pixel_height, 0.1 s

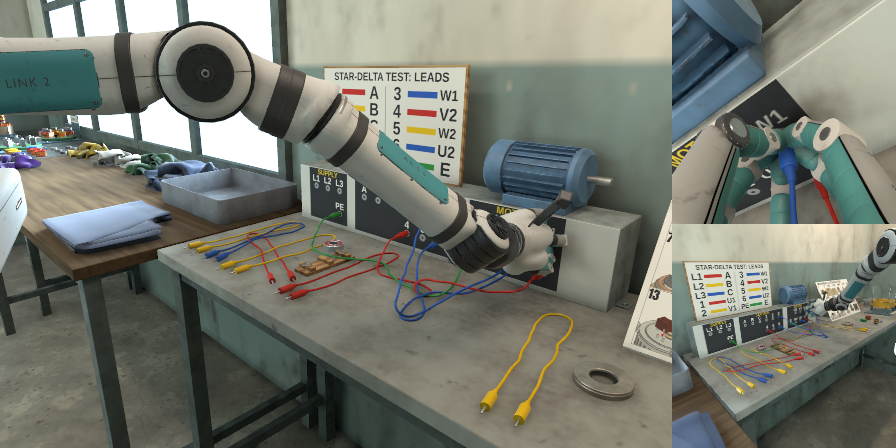R 357 300 811, 67 27 69, -19 96 -18, 7, tips 0 -9 141, 10 -3 145, 9 9 143, -9 9 143, -10 -3 146. Camera 403, 0 31 95, 100 1 0

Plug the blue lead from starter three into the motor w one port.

R543241103500500500501t500514489i468510473m482478478r518478478l533511472
